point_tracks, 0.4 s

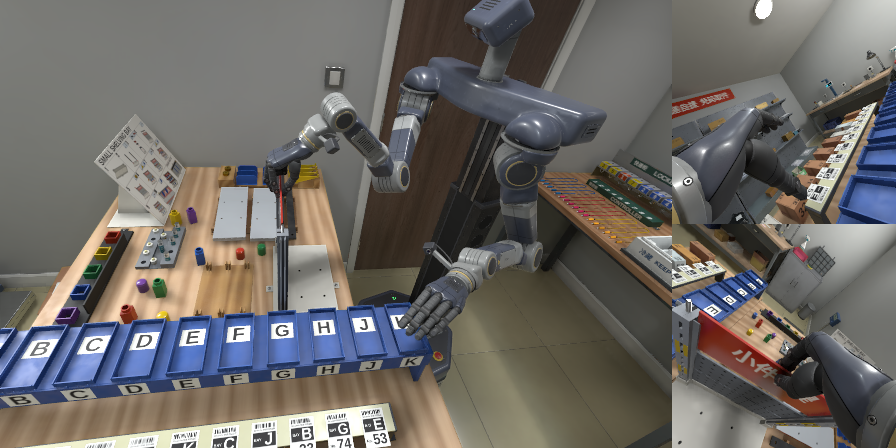R -138 -81 812, -18 79 58, -96 -3 -26, 0, tips 15 40 124, 22 53 126, 6 53 125, -10 41 57, -20 37 58. L 149 204 646, -63 77 -7, 32 34 88, 96, tips 15 12 123, 21 -106 124, 4 -106 125, -13 -107 122, -28 -104 102. Base. Camera 1610, 10 -79 -61
0: (284.0, 145.8, 0.742)
1: (283.8, 190.8, 0.815)
2: (275.7, 190.4, 0.809)
3: (0.015, 0.040, 0.124)
4: (0.022, 0.053, 0.126)
5: (0.006, 0.053, 0.125)
6: (-0.010, 0.041, 0.057)
7: (-0.020, 0.037, 0.058)
10: (446.7, 278.5, 0.654)
11: (413.1, 327.4, 0.697)
12: (406.0, 323.8, 0.594)
13: (0.015, 0.012, 0.123)
14: (0.021, -0.106, 0.124)
15: (0.004, -0.106, 0.125)
16: (-0.013, -0.107, 0.122)
17: (-0.028, -0.104, 0.102)
base: (0.000, 0.000, 0.000)

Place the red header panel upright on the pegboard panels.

0: (284.3, 153.9, 0.754)
1: (284.1, 197.5, 0.827)
2: (275.9, 197.1, 0.821)
3: (0.018, 0.066, 0.111)
4: (0.021, 0.041, 0.121)
5: (0.005, 0.042, 0.119)
6: (-0.010, 0.040, 0.057)
7: (-0.019, 0.037, 0.058)
10: (446.8, 278.5, 0.654)
11: (413.2, 327.5, 0.697)
12: (406.2, 323.8, 0.594)
